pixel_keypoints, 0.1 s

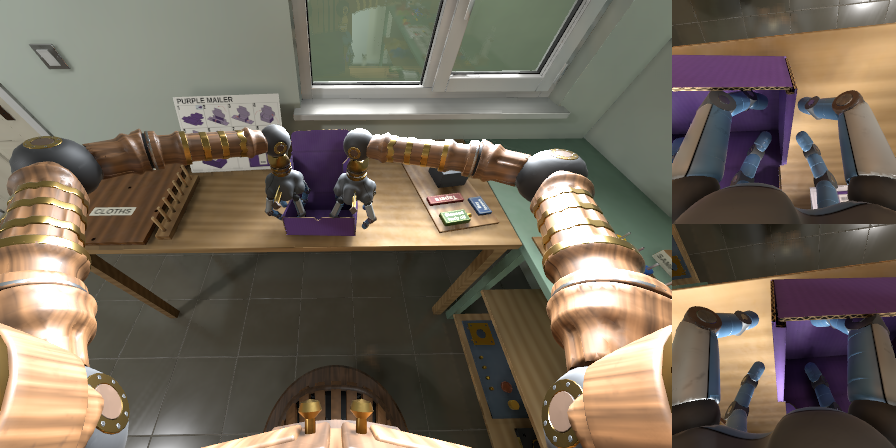R 60 -35 877, 0 61 79, -63 -61 48, 104, tips 0 -61 179, 62 0 179, 0 63 179, -60 0 179. L -161 -50 888, 1 61 79, -76 52 -40, 63, tips 0 41 179, 45 1 180, 0 -42 179, -41 0 179. Base. Head 0 52. Camera 1561, 0 -61 -79

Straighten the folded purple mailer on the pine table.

R519440456531497458504463465t500496500i510500499m499507500r495500500 L446435458442482464461465460t500500500i496499499m500501500r500500500 B500500500 E499500
